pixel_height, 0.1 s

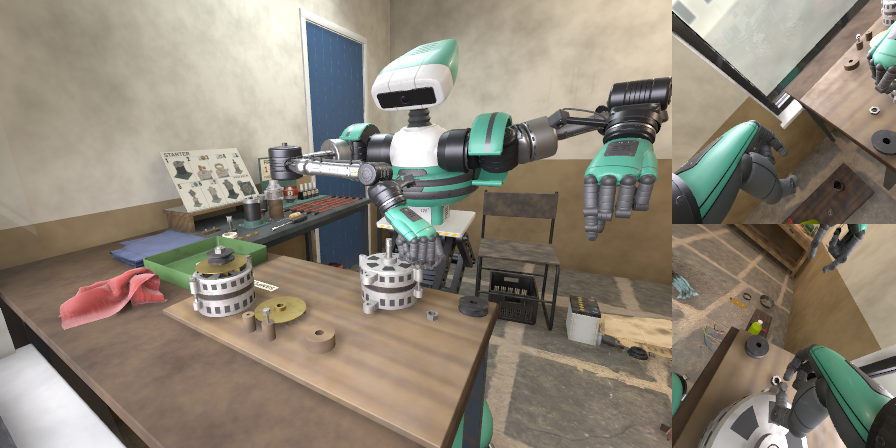R 162 271 627, -1 100 2, 68 2 -73, 8, tips 18 30 107, 18 63 108, 6 44 74, -10 40 66, -22 39 59. L 397 150 477, 1 100 0, 73 0 69, 19, tips 15 -23 124, 15 -71 125, 6 -44 74, -10 -40 66, -21 -39 60. Base. Camera 371, -1 25 97, 100 5 0

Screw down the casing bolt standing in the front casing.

R418268100500452499499t500500500i500500500m500500500r500500500l500500500 L595227221500500500501t500500500i500500500m500500500r500500499l500500500 B500500500
